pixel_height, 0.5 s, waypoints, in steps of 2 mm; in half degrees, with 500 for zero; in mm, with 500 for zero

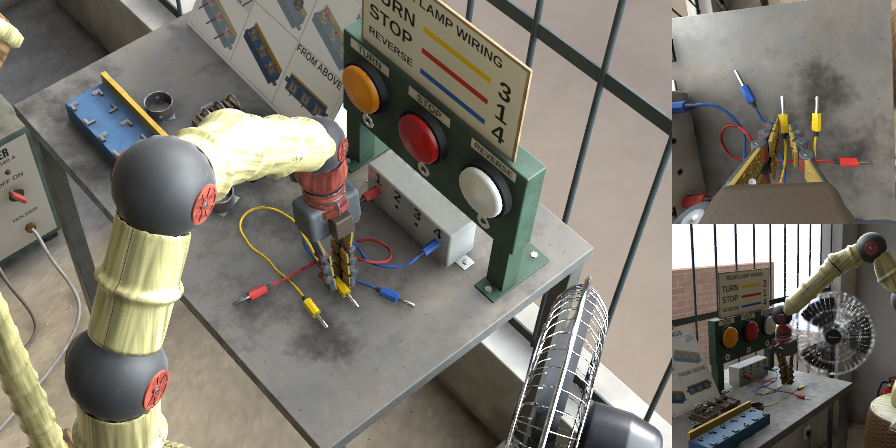R -5 1458 1007, 9 99 -12, -81 1 -58, 15. Camera 2345, 0 80 61, 100 0 0

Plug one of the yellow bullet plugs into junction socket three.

R334274459522465476485
